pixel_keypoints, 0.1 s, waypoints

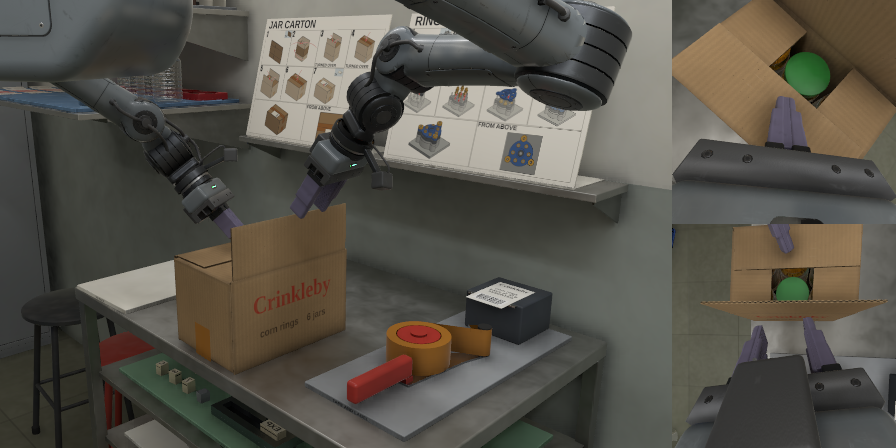R -41 -32 1065, -47 70 53, 58 -21 79, 47. L -171 29 1202, 65 76 6, -21 25 -94, 0. Base. Camera 525, 1 -97 -26

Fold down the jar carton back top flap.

R510408500462497499487485500 L365453500405530498410524502 B500500500
